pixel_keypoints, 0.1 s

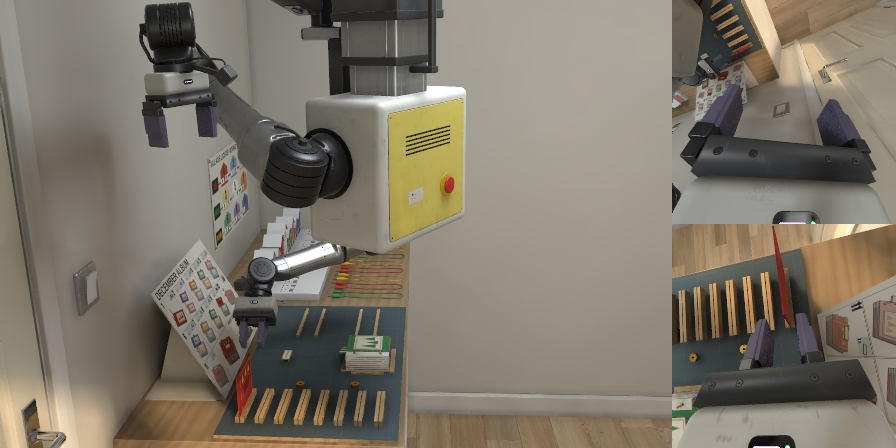R -195 271 1725, -6 83 -56, -99 1 12, 30. L -252 -148 1228, 7 96 27, -62 25 -74, 94. Base. Camera 855, -3 -96 -27

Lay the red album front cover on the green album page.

R422607499426675499405675499 L339255500 B500500500
